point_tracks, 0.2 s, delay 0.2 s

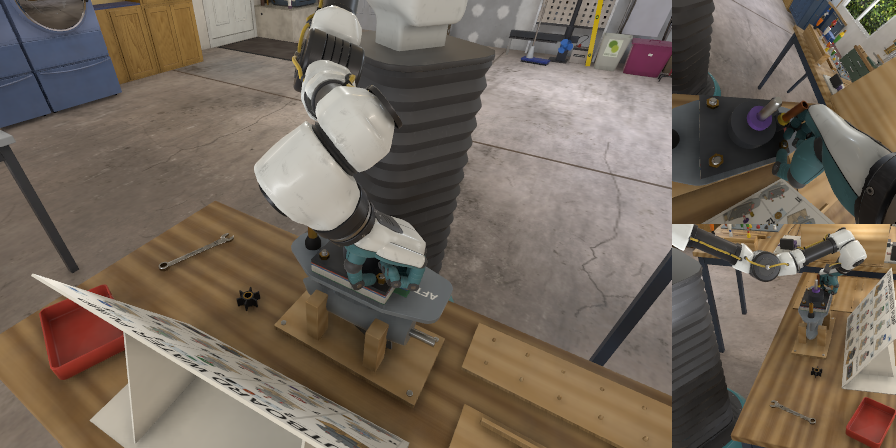R 62 81 502, -1 79 61, 95 -19 26, 8, tips 18 30 106, 18 63 108, 7 43 74, -10 40 66, -21 39 59. Base. Camera 562, 1 -79 -61
0: (389.7, 210.6, 0.429)
1: (371.6, 285.3, 0.498)
2: (390.3, 280.6, 0.505)
3: (0.018, 0.030, 0.106)
4: (0.018, 0.063, 0.108)
5: (0.007, 0.043, 0.074)
6: (-0.010, 0.040, 0.066)
7: (-0.021, 0.039, 0.059)
base: (0.000, 0.000, 0.000)

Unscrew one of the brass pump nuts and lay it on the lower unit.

0: (388.3, 211.2, 0.428)
1: (369.3, 282.6, 0.502)
2: (389.7, 284.3, 0.501)
5: (0.007, 0.043, 0.073)
7: (-0.021, 0.039, 0.060)
